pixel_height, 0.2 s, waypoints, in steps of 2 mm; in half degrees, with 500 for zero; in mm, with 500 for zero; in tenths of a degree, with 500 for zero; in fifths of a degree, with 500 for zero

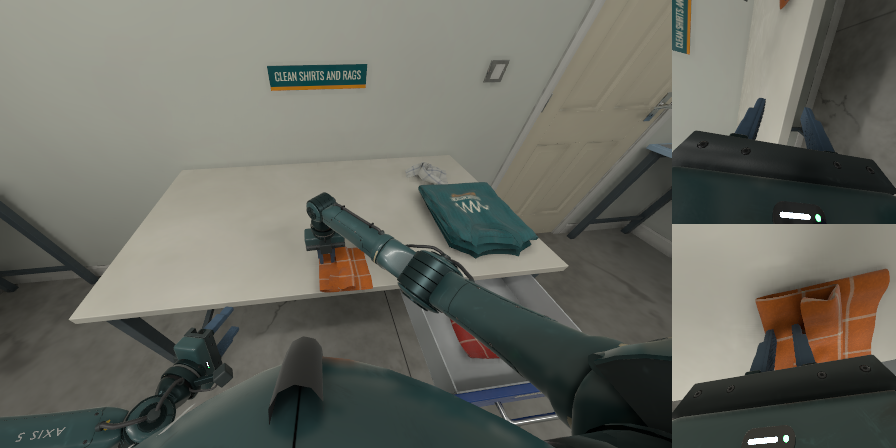R -28 562 443, 4 100 0, 99 -4 12, 23. L -253 535 232, 17 36 92, 6 93 -37, 51. Base. Head -7 43. Camera 1381, 0 68 73, 100 0 0

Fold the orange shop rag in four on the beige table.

R328258409500500500511 L229321423500500500500 E499500
